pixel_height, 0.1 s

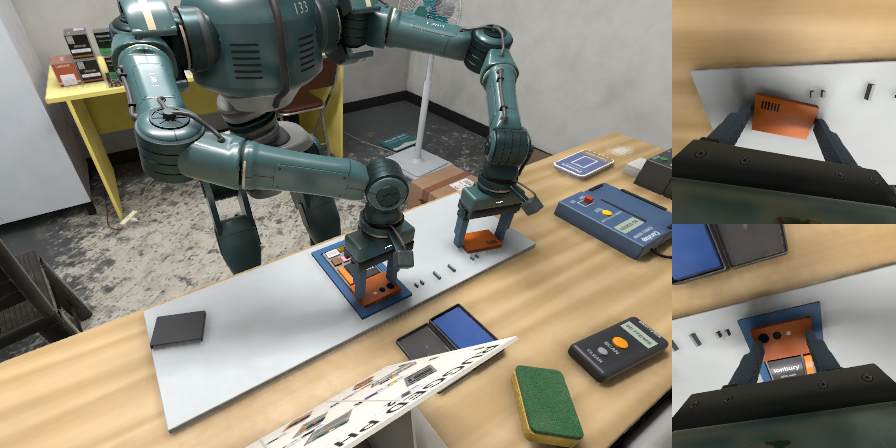R 70 495 465, 0 100 0, -86 0 -50, 58. L 302 505 605, 0 100 0, -97 0 -25, 88. Base. Camera 533, 0 61 79, 100 1 0

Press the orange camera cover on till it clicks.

R375283036 L478236028 B500500500
